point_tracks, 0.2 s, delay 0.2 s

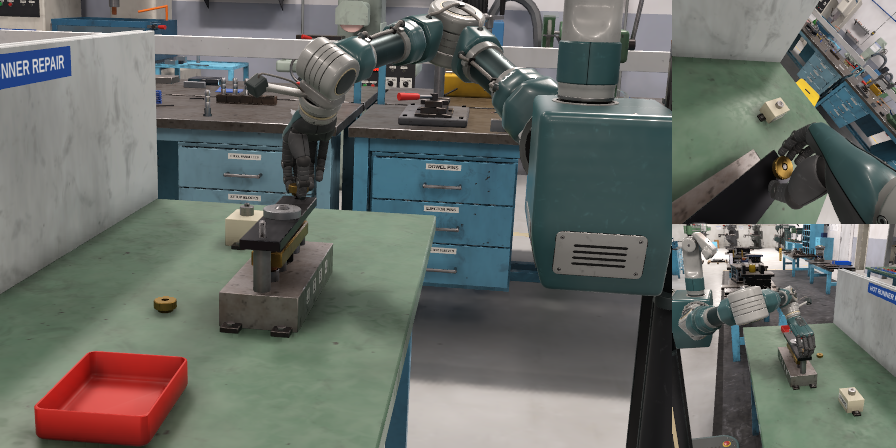R -61 -58 1498, -3 97 22, -28 -22 94, 38, tips 15 21 124, 21 73 126, 4 74 125, -13 74 122, -28 75 110. Base. Camera 450, 2 -97 -24
0: (298.3, 111.3, 1.471)
1: (301.1, 189.9, 1.471)
2: (292.5, 183.3, 1.525)
3: (0.015, 0.021, 0.124)
4: (0.021, 0.073, 0.126)
5: (0.004, 0.074, 0.125)
6: (-0.013, 0.074, 0.122)
7: (-0.028, 0.075, 0.110)
base: (0.000, 0.000, 0.000)

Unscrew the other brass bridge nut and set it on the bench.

0: (297.8, 111.6, 1.473)
1: (287.4, 188.5, 1.484)
2: (305.5, 184.8, 1.518)
3: (0.015, 0.026, 0.124)
4: (0.021, 0.067, 0.126)
5: (0.004, 0.063, 0.125)
6: (-0.013, 0.068, 0.122)
7: (-0.028, 0.065, 0.110)
